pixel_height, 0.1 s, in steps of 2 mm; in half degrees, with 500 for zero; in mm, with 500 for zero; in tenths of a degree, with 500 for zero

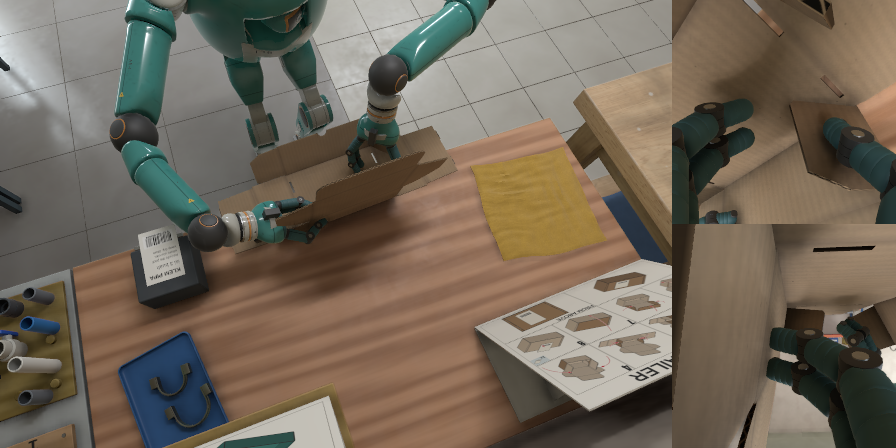R -29 804 332, 86 39 32, -36 3 93, 0, tips 0 -19 143, 12 -3 142, -12 -7 141. L 90 817 449, -5 95 -32, 91 -9 -42, 48, tips 0 36 145, 12 -29 147, -12 -29 147. Base. Camera 1646, 1 93 36, 100 -1 0

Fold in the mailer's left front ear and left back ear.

R318215412502499503500t500525488i500489494m500490494 L365175412498503495494t500493500i500500500m500500500
